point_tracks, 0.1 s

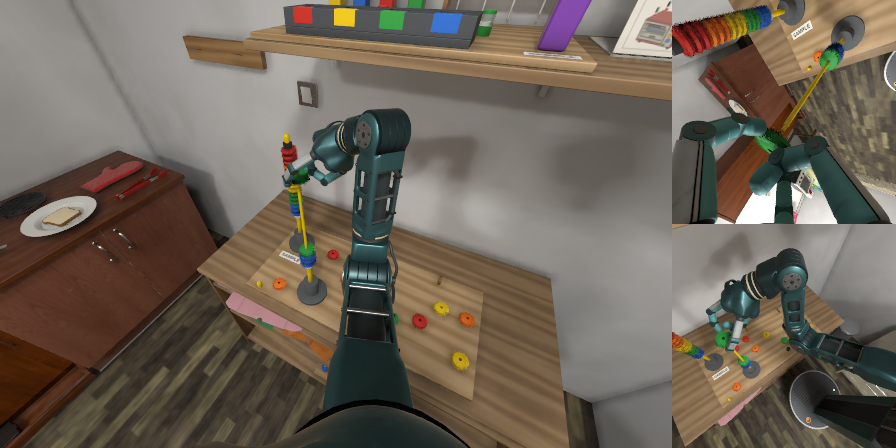R -69 -99 567, -60 42 68, 1 86 -52, 48, tips 0 -31 142, -19 -11 99, -38 22 154. Base. Head 23 45. Camera 831, 0 -71 -70
0: (336.4, 146.1, 0.485)
1: (305.3, 168.4, 0.585)
2: (303.9, 191.2, 0.550)
3: (0.000, -0.031, 0.142)
4: (-0.019, -0.011, 0.099)
5: (-0.038, 0.022, 0.154)
base: (0.000, 0.000, 0.000)
head: (0.408, 0.780)

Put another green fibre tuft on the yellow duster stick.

0: (335.5, 150.0, 0.491)
1: (304.8, 173.7, 0.587)
2: (303.6, 191.6, 0.559)
3: (0.000, -0.029, 0.142)
4: (-0.018, -0.011, 0.099)
5: (-0.032, 0.019, 0.153)
